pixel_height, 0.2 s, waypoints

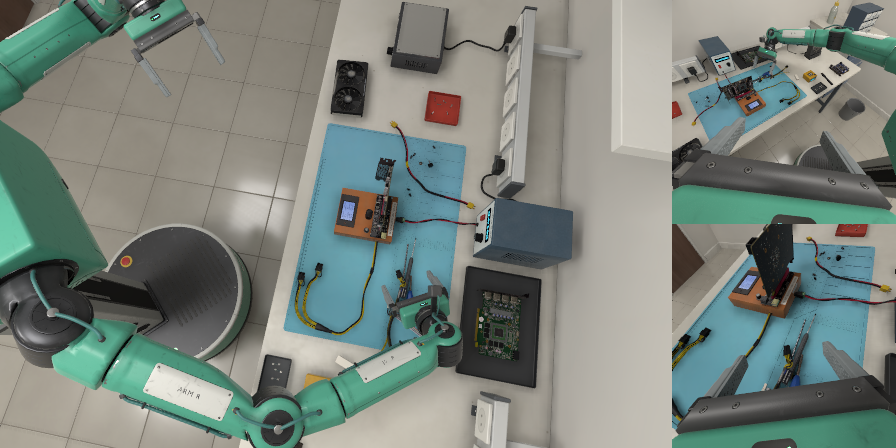R 177 1035 139, -22 68 70, 95 0 31, 110. L -277 680 493, 47 63 -63, -82 3 -58, 110. Camera 1116, 0 96 27, 100 0 0

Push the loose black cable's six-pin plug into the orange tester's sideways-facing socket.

R406282079500500499460 L192073436500500500500
